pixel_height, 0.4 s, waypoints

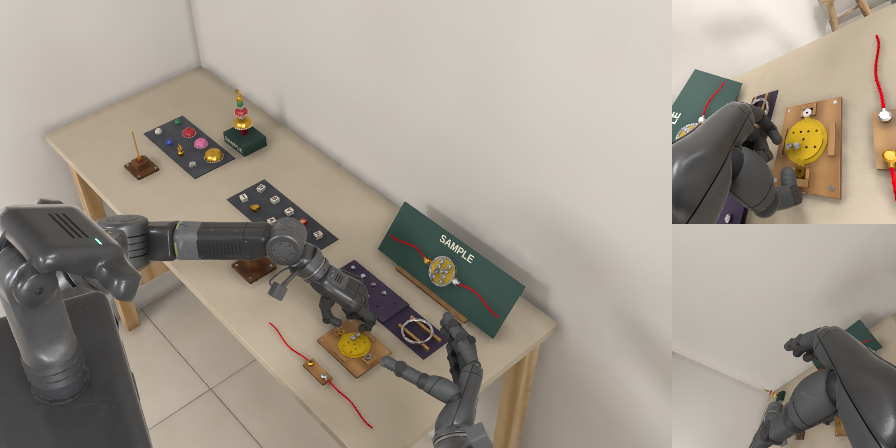R 82 882 707, -63 -17 76, 76 5 64, 96, tips 15 -12 123, 21 106 124, 4 106 125, -13 107 122, -28 104 102. L -22 1206 1006, 8 100 -3, -94 9 33, 17, tips 18 -27 107, 16 -74 112, 6 -43 74, -10 -40 66, -21 -39 60. Camera 1228, -3 68 73, 100 4 0

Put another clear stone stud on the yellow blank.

R419341346500500500500 L363297028499496500497t500500501i501506496m500500499r500500500l500500500
